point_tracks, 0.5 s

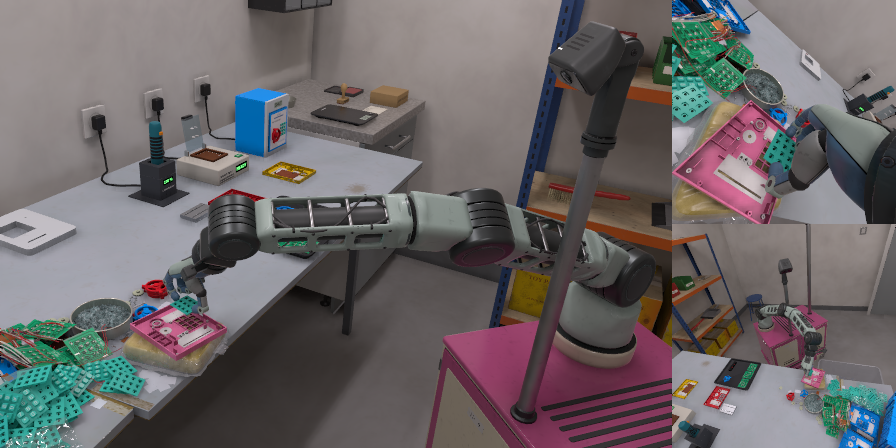R -265 146 1067, -8 91 41, -78 -32 54, 26, tips 13 13 91, 14 65 92, 5 38 53, -8 35 47, -19 36 43. Camera 688, 7 -90 -44
0: (183.5, 245.1, 1.018)
1: (193.5, 310.8, 1.055)
2: (176.6, 300.6, 1.080)
3: (0.013, 0.013, 0.091)
4: (0.014, 0.065, 0.092)
5: (0.005, 0.038, 0.053)
6: (-0.008, 0.035, 0.047)
7: (-0.019, 0.036, 0.043)

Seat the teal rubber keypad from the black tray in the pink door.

0: (183.7, 249.5, 1.022)
1: (190.8, 313.2, 1.063)
2: (179.4, 306.2, 1.080)
3: (0.014, 0.018, 0.090)
4: (0.014, 0.059, 0.090)
6: (-0.008, 0.034, 0.048)
7: (-0.018, 0.036, 0.042)
